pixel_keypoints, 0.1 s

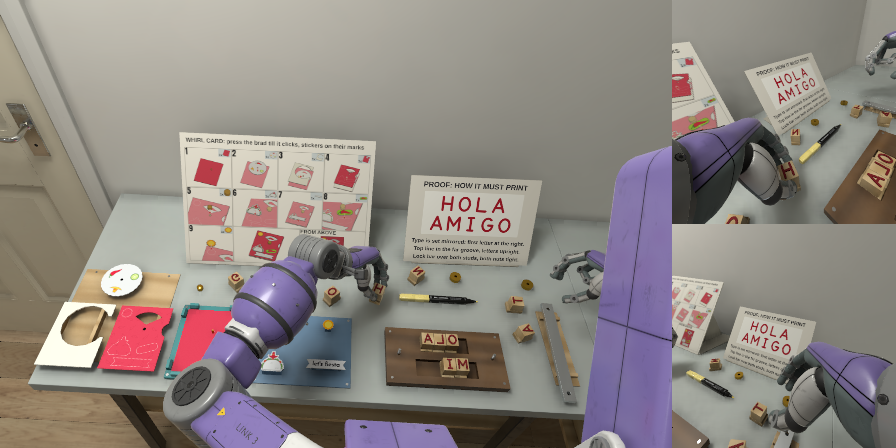R 458 124 946, -52 51 68, -9 -83 55, 36, tips 15 21 125, 24 72 125, 6 72 125, -10 41 66. L 84 134 979, 33 75 57, -43 66 -62, 21, tips 15 -28 124, 24 -65 125, 6 -64 125, -10 -40 58. Base. Camera 894, 5 -67 -74

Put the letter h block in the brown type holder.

R781550500730612498719570502t500499500m500500500r500500500 L536530468551600476555586467t501485496i499507498m499508497r500499499
